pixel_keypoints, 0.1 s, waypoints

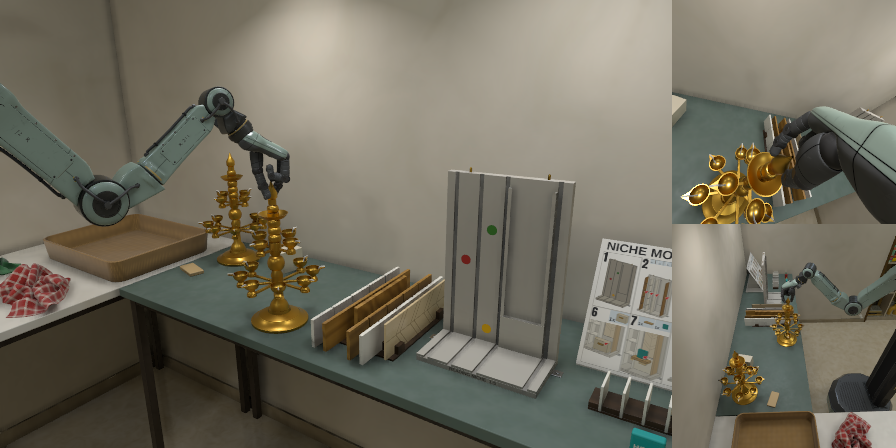R -168 -86 1382, 3 96 29, 94 -12 31, 1, tips 2 42 148, 39 70 150, 9 54 84, -13 50 74. Base. Camera 1484, -3 -96 -29

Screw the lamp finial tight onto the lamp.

R432380499432449501437449499t515510499i491489496m500500500r500500499
